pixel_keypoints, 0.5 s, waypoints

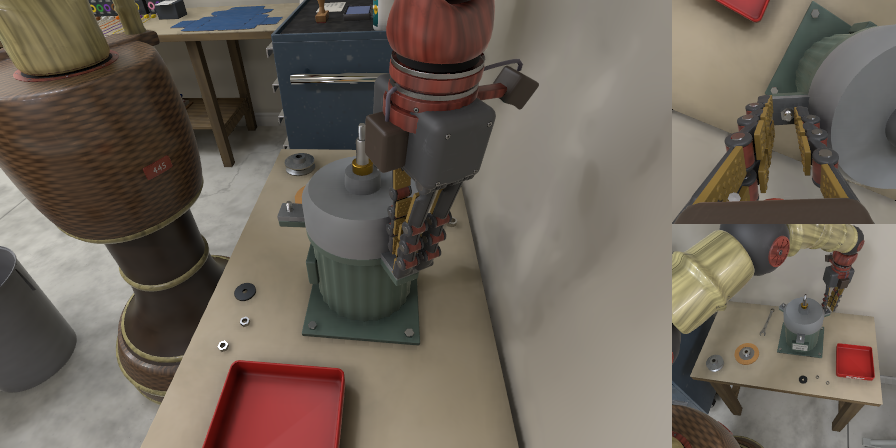R 77 26 393, 4 70 72, -40 -65 65, 20. Camera 1191, -6 -75 -66

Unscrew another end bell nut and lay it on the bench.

R580407525562552530571525508
